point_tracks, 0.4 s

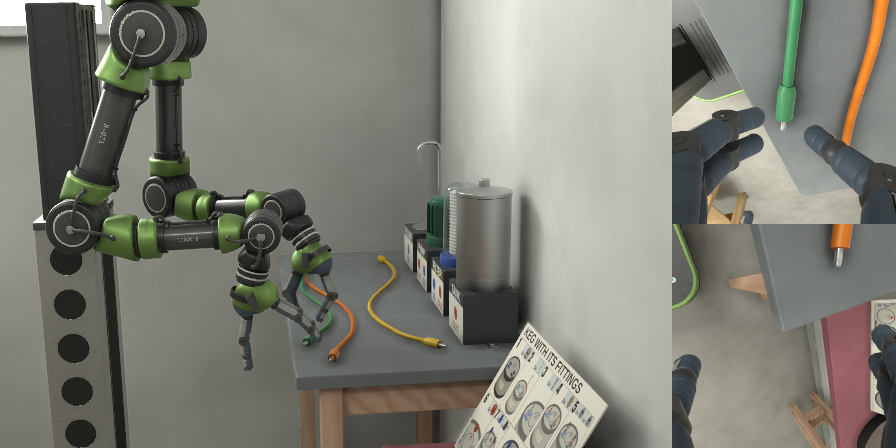R -105 240 1764, 43 88 21, 90 -41 -12, 126, tips 0 -75 146, 12 74 147, -12 74 147. L -57 191 1952, -4 100 5, 94 6 -34, 30, tips 0 24 146, 12 -23 147, -12 -23 147. Base. Camera 1519, -2 -98 -21
0: (252.8, 293.3, 1.739)
1: (247.0, 361.8, 1.773)
2: (314.7, 331.8, 1.756)
3: (0.000, -0.075, 0.146)
4: (0.012, 0.074, 0.147)
5: (-0.012, 0.074, 0.147)
10: (310.9, 256.6, 1.947)
11: (319.4, 313.6, 1.944)
12: (297.6, 311.4, 1.961)
13: (0.000, 0.024, 0.146)
14: (0.012, -0.023, 0.147)
15: (-0.012, -0.023, 0.147)
base: (0.000, 0.000, 0.000)

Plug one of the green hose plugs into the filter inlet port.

0: (253.0, 293.4, 1.739)
1: (247.1, 361.9, 1.773)
2: (314.8, 331.9, 1.756)
10: (312.5, 277.0, 1.959)
11: (321.2, 333.6, 1.956)
12: (299.3, 331.3, 1.973)
13: (0.000, 0.025, 0.146)
